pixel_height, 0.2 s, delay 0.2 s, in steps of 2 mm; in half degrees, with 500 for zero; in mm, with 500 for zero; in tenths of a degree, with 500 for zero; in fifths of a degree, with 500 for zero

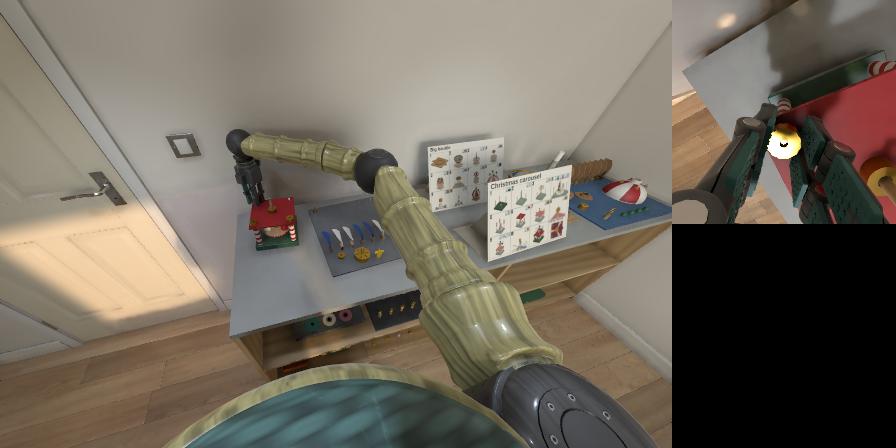R -326 539 740, -1 100 -1, 87 0 -49, 24. Base. Head -21 42. Camera 1488, 0 68 74, 100 0 0

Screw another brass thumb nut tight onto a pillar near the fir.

R255198474500569499477
